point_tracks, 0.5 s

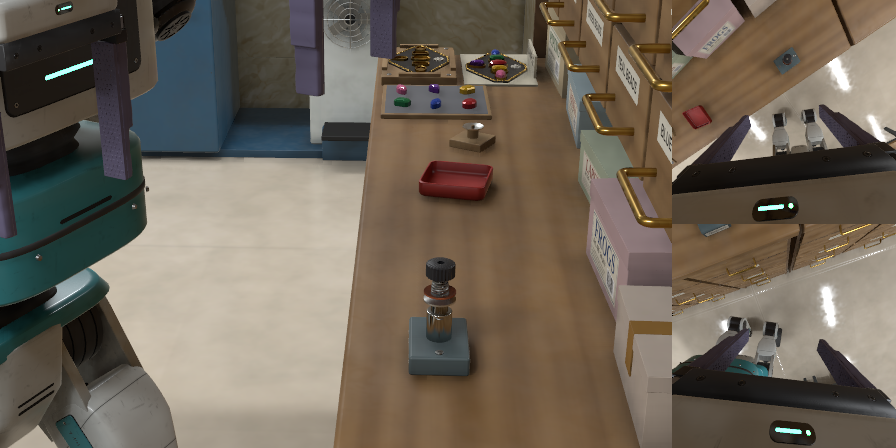R -223 -28 912, 1 92 40, -49 35 -80, 128. L 12 -149 1028, 1 92 40, -49 35 -80, 128. Camera 1400, -1 -92 -40
0: (43.9, 44.7, 0.864)
1: (119.7, 160.9, 0.971)
2: (-5.6, 221.2, 0.853)
10: (346.9, -72.8, 0.980)
11: (306.5, 81.1, 0.969)
12: (384.5, 42.7, 1.087)

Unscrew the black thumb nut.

0: (43.8, 44.7, 0.864)
1: (119.6, 160.9, 0.971)
2: (-5.7, 221.3, 0.853)
10: (378.0, -38.5, 0.967)
11: (327.4, 100.9, 1.001)
12: (425.8, 89.6, 1.030)
